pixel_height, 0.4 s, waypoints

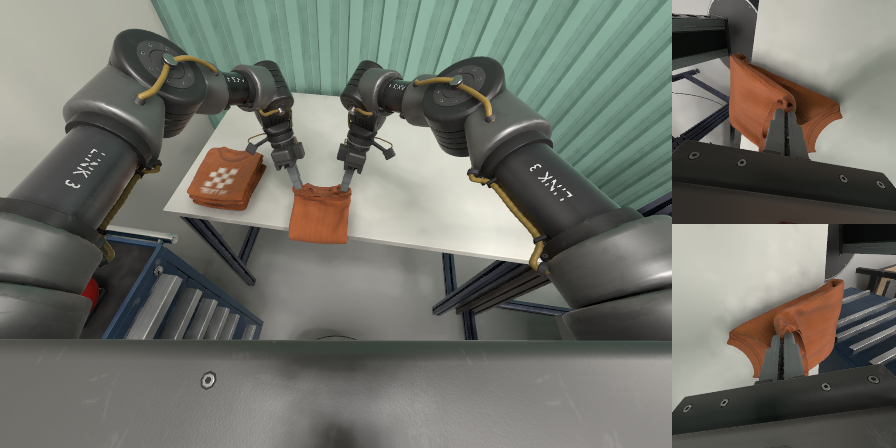R 25 541 469, -26 91 -32, -6 -35 -94, 3. L -110 542 477, 23 91 -35, 6 35 94, 2. Base. Head 0 58. Camera 621, 0 85 53, 100 0 0

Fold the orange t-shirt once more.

R343188059500500500501 L299186058502501500501 B500500500
